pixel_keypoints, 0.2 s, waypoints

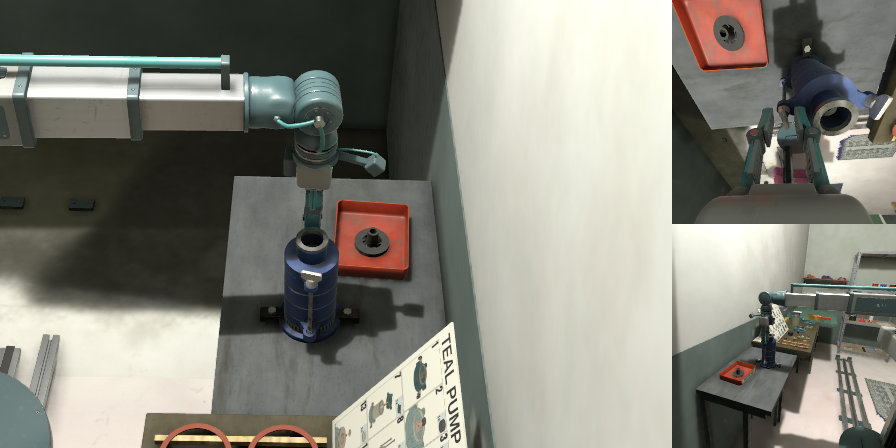R -36 -19 1502, -4 68 74, -7 73 -68, 27. Base. Camera 1252, 4 -68 -73

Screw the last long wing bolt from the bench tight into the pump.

R479400500477475494477488506
